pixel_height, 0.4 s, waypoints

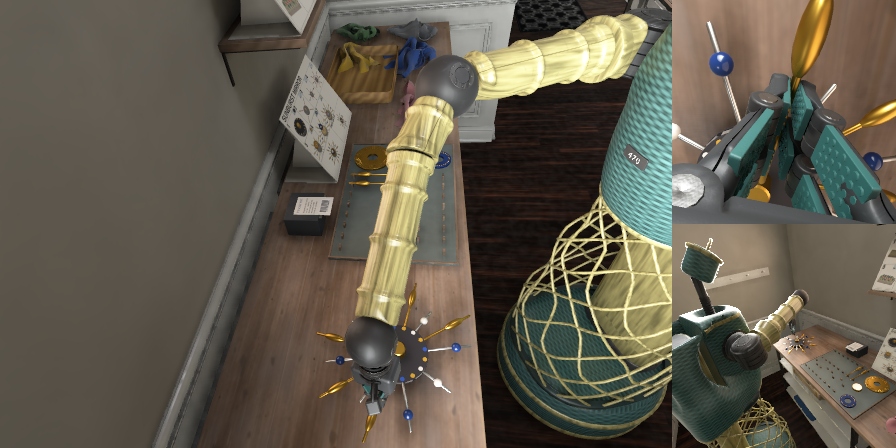R -20 875 323, 2 100 1, -92 1 40, 4. Camera 966, -9 73 67, 99 13 0

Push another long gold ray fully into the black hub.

R380414048499491502496
